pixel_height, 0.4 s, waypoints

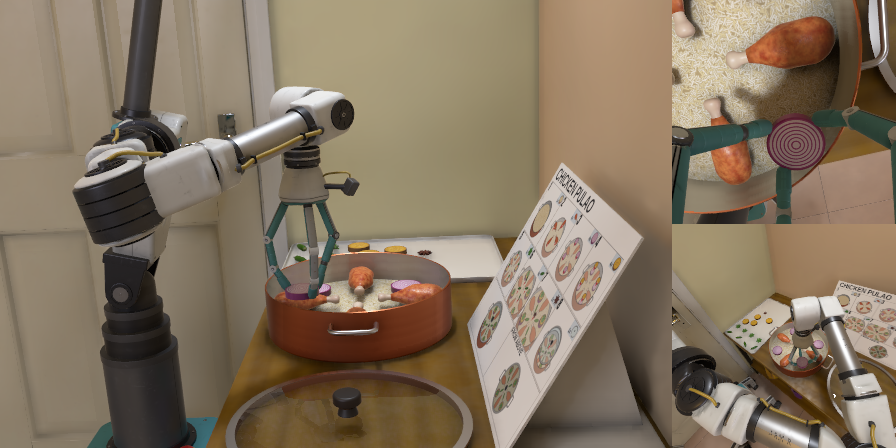R -76 443 1299, -3 100 -2, -73 -3 -68, 49, tips 0 -19 199, 31 18 199, -32 18 199. Base. Camera 549, -2 25 97, 100 7 0

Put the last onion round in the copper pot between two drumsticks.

R309293090500499500485t500504499i493496499m506496498 B500500500
